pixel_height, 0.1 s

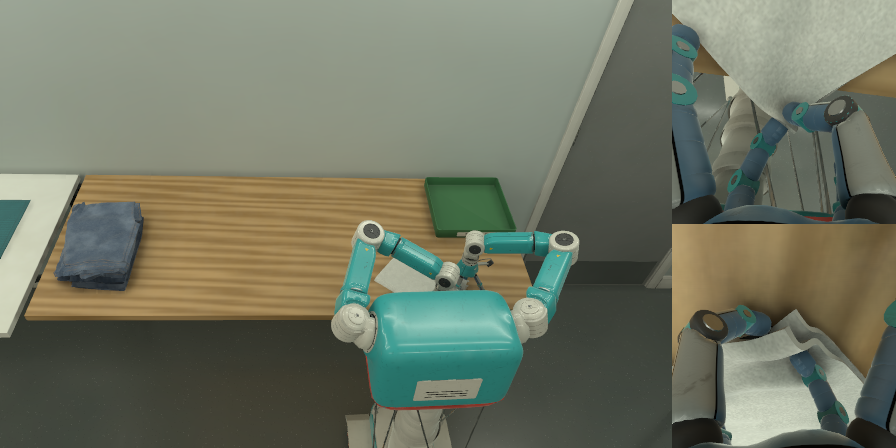R 544 1631 1312, -4 100 -8, -58 -9 -81, 24, tips 0 -22 121, 92 0 112, 0 16 119, -93 0 111. L 427 1612 1161, 0 100 0, 58 0 82, 0, tips 0 8 119, 76 0 122, 0 -5 118, -75 0 122. Base. Camera 1643, 3 71 70, 100 -4 0

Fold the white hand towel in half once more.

R460284010500500501514t500482505i503500498m500493498r497500498 L435312031t500477481i500500500m500530470r500500500 B500500500
